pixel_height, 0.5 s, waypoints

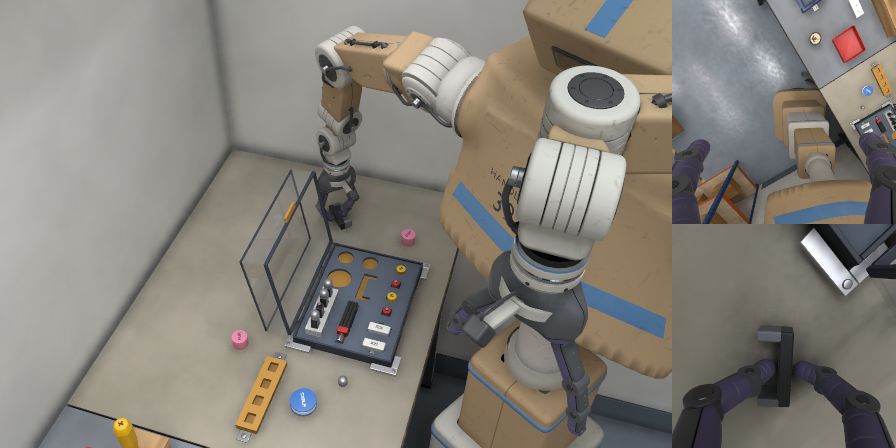R -11 1253 1270, 0 100 0, -90 0 -43, 16, tips 0 -16 146, 0 16 147. L 165 610 401, -2 100 -1, -66 0 75, 126, tips 0 75 146, 0 -74 147. Base. Camera 1275, -1 71 70, 100 1 0

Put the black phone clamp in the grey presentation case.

R336213023500500500484t500516495i500479492 L513369666 B500500500
